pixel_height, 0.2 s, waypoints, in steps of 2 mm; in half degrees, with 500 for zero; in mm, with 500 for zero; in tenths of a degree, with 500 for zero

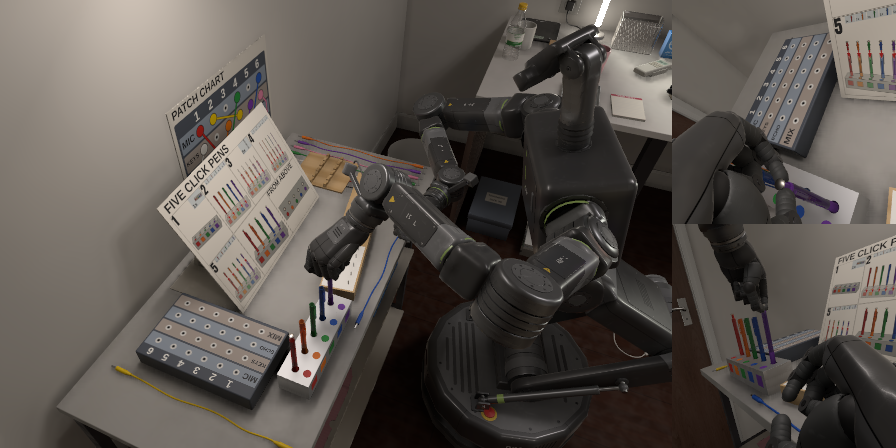R 177 840 787, -15 45 -88, -88 -46 -8, 4, tips 17 33 106, 18 61 108, 6 43 74, -10 40 66, -21 39 60. L -11 761 640, 0 100 0, 89 0 45, 0, tips 17 -35 106, 19 -55 108, 6 -44 64, -10 -42 57, -22 -41 52. Base. Camera 1695, 0 70 71, 100 0 0

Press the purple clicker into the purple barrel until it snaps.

R411245427t500500500i500500500m500501500r500499500l500500500 L328273465500500500500t500501500i500499500m500500501r500500500l500500500 B500500500
